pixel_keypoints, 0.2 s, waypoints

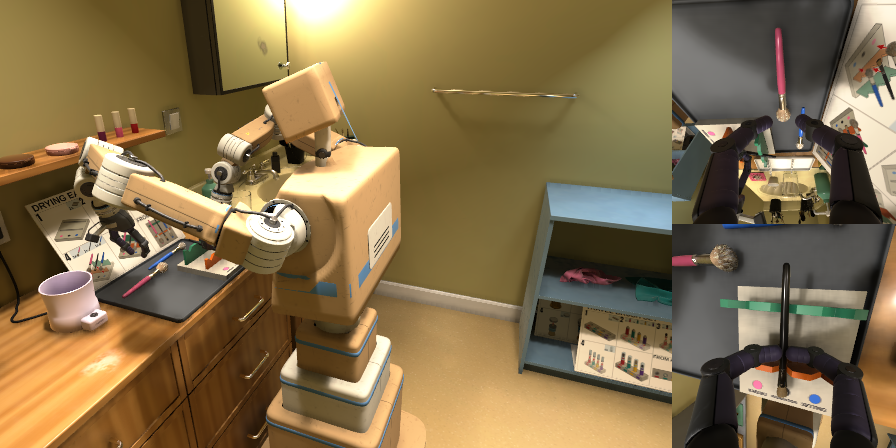R -369 76 1294, -25 94 23, 32 -15 94, 3, tips 0 -10 130, 0 10 130. L -531 74 1161, 14 73 67, -93 -14 34, 26, tips 0 22 146, 0 -21 147. Base. Camera 640, -1 -91 -41

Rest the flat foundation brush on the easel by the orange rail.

R383476499372535495379531503t500493500i500506500 L282505510298552509309555511i500501499 B500501500
